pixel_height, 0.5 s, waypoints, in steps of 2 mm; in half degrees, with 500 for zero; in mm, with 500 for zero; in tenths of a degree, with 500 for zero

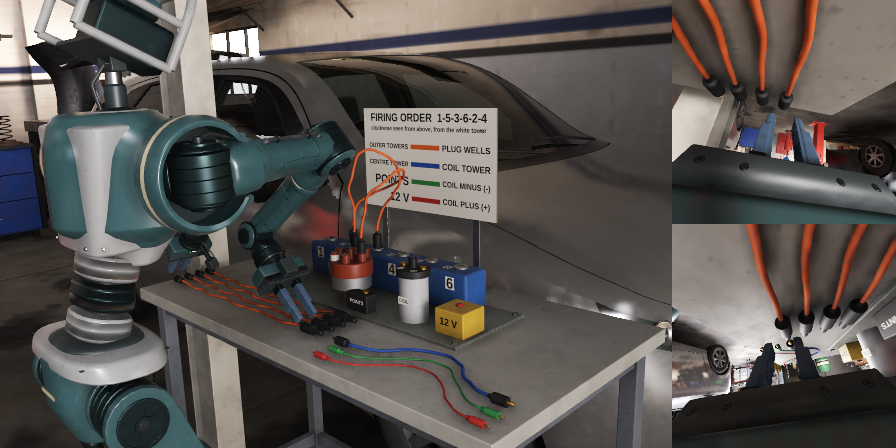R -89 465 1274, 49 70 -52, 73 0 68, 27. L -445 464 1671, -49 69 54, -75 -1 -66, 23. Base. Camera 1330, -1 22 98, 100 5 0

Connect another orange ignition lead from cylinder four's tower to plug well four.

R305326417501500501500 L178277417500501500500 B499500500
